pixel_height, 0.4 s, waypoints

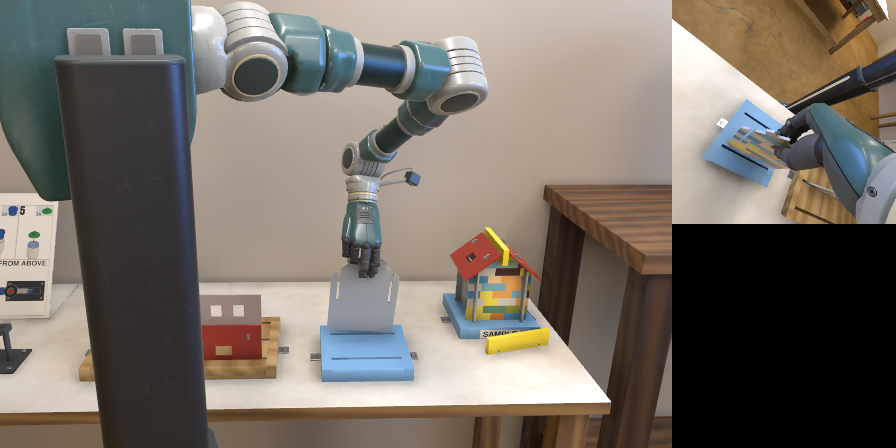R 67 483 1138, -5 98 18, 3 18 -98, 0, tips 15 40 124, 25 53 125, 5 53 124, -10 40 58, -21 40 53. Base. Camera 673, 0 32 95, 100 -1 0

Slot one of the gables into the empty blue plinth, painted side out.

R366260199481499500500t503526487i497488495m500488494r500500500l500500501 B500500499
